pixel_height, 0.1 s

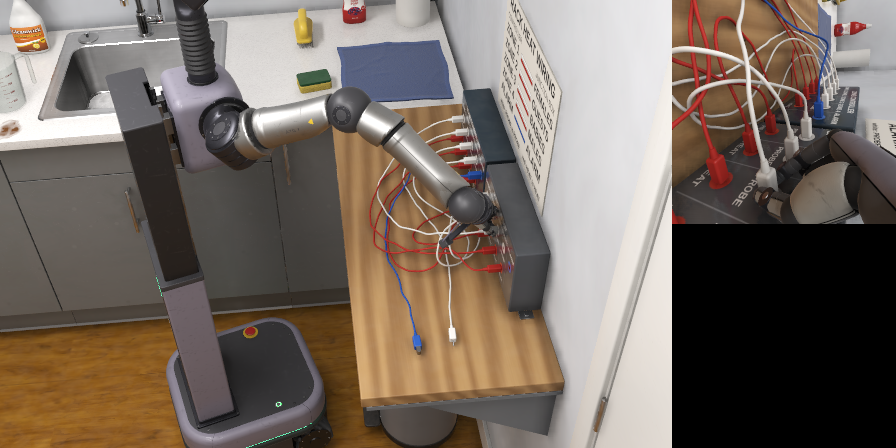R 274 1215 1288, 57 82 3, -13 5 99, 3, tips 20 29 103, 15 51 106, 6 38 52, -8 36 47. Base. Camera 1328, -4 68 73, 100 5 0

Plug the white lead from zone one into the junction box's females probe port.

R491227111504507501502t499498499i499502499m500500500r500500500 B500500500
